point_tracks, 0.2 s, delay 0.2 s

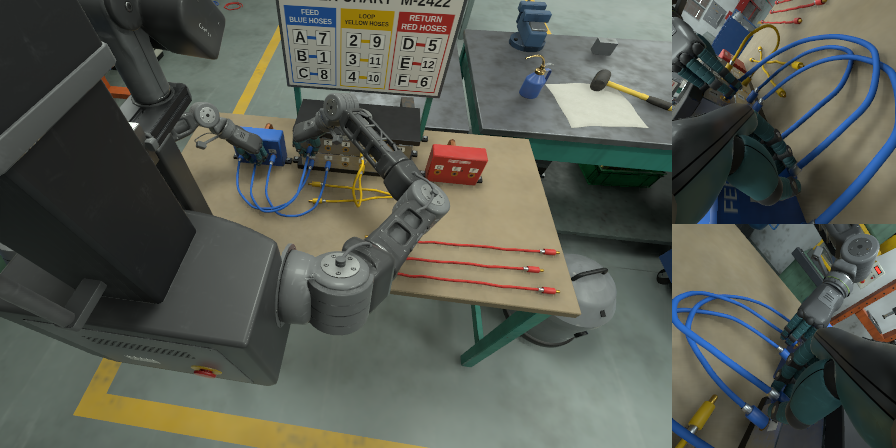R -90 -231 1043, 1 38 92, -100 -8 4, 11, tips 16 31 125, 24 56 126, 6 58 126, -10 42 56. L -272 -217 1108, 7 36 93, -98 -17 14, 11, tips 17 -31 125, 24 -56 126, 7 -57 126, -10 -42 56. Base. Camera 1652, 0 -58 -82
0: (303.4, 126.5, 0.932)
1: (311.7, 151.4, 1.042)
2: (302.2, 150.7, 1.043)
3: (0.016, 0.031, 0.125)
4: (0.024, 0.056, 0.126)
5: (0.006, 0.058, 0.126)
6: (-0.010, 0.042, 0.056)
10: (243.6, 138.2, 0.996)
11: (251.1, 158.8, 1.110)
12: (259.6, 160.1, 1.105)
13: (0.017, -0.031, 0.125)
14: (0.024, -0.056, 0.126)
15: (0.007, -0.057, 0.126)
16: (-0.010, -0.042, 0.056)
base: (0.000, 0.000, 0.000)

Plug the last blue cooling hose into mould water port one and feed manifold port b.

0: (304.2, 125.9, 0.931)
1: (311.0, 150.0, 1.043)
2: (304.8, 149.6, 1.044)
3: (0.022, 0.078, 0.098)
4: (0.018, 0.031, 0.114)
5: (0.005, 0.034, 0.112)
6: (-0.010, 0.043, 0.056)
10: (242.9, 137.5, 0.996)
11: (252.1, 157.5, 1.110)
12: (257.6, 158.4, 1.107)
13: (0.021, -0.078, 0.098)
14: (0.019, -0.031, 0.113)
15: (0.004, -0.032, 0.111)
16: (-0.010, -0.042, 0.057)
